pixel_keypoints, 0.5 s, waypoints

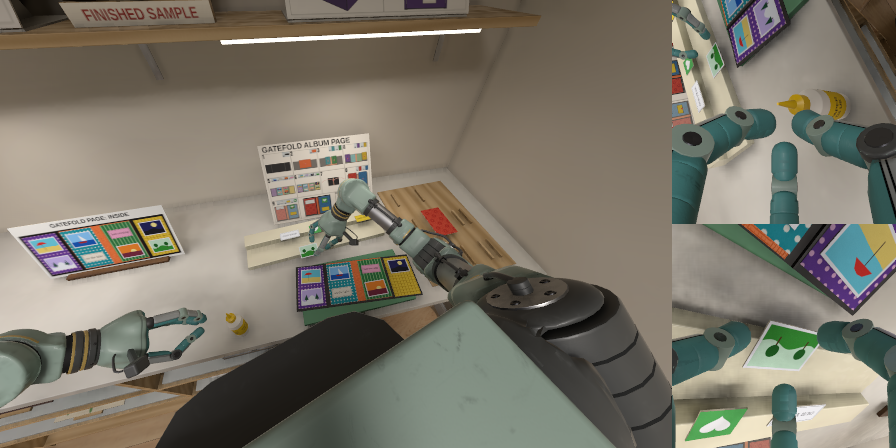R -57 74 767, -45 69 57, -84 -11 -53, 49, tips 0 -32 147, 28 16 147, -28 16 147. L -302 217 484, 60 11 79, 24 92 -31, 14, tips 0 15 147, 13 -7 147, -14 -7 147. Base. Head -29 49. Camera 686, 0 -66 -75

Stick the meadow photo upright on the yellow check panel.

R491505521486540522465539516t500500500i500500500m500500500 L285673500i500500500m500501500 B500500500
